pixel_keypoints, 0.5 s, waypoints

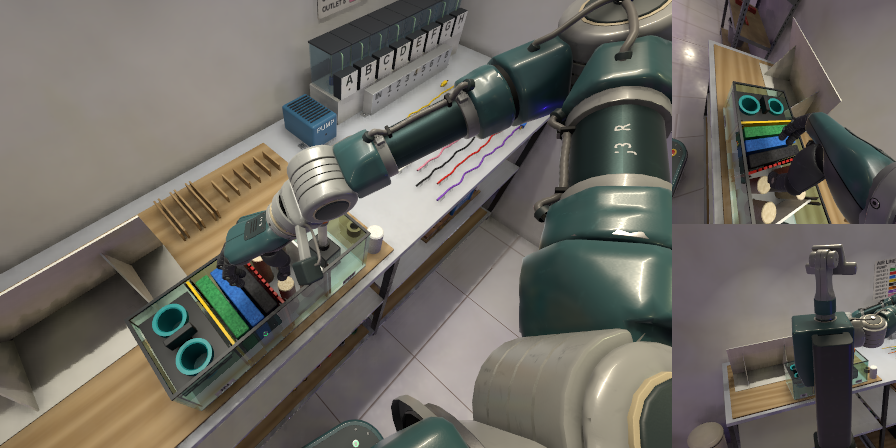R -122 84 539, -1 59 81, -100 4 -4, 51, tips 15 14 124, 24 80 125, 7 80 125, -10 40 66, -21 39 60. Base. Head -28 54. Camera 710, 0 -58 -81

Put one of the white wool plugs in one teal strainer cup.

R513390601531470577488463592t500499500i500500500m500501500r500500500l500500501 B500500500
